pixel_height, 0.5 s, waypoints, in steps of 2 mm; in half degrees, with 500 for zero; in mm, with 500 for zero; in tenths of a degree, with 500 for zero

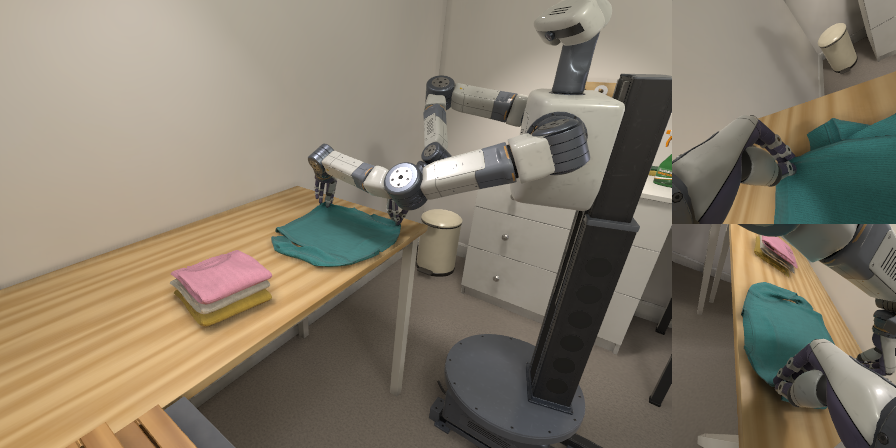R 202 486 1079, -5 100 -1, -97 -5 -25, 0, tips 14 46 124, 22 54 126, 3 50 126, -12 47 122, -28 49 110. L -24 497 1252, -9 99 7, -17 5 -98, 0, tips 16 -37 126, 22 -52 126, 6 -51 127, -13 -47 122, -27 -49 109. Base. Camera 1315, 0 42 91, 100 -1 0

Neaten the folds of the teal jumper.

R394216423502495495501t505532481i498478490m502488493r500500500l500500500 L324198418512509497501t501478492i498511496m498509496r500500500l500500500 B500500500
